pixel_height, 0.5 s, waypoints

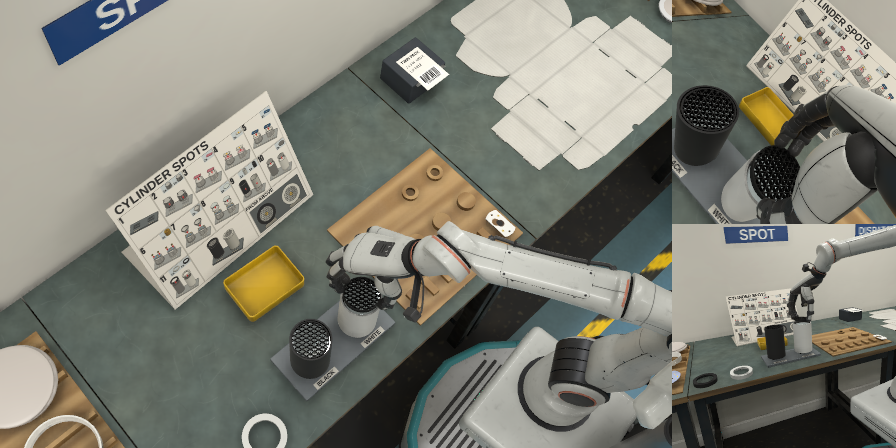R 112 1386 544, -2 100 -7, -88 2 48, 69, tips 21 22 176, 34 112 178, 9 112 178, -14 61 80, -31 59 73. Base. Camera 1566, 4 89 45, 100 -4 0

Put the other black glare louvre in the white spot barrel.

R362293169493500504486t501509499i500495500m500495499r500500500l501499500 B500500500
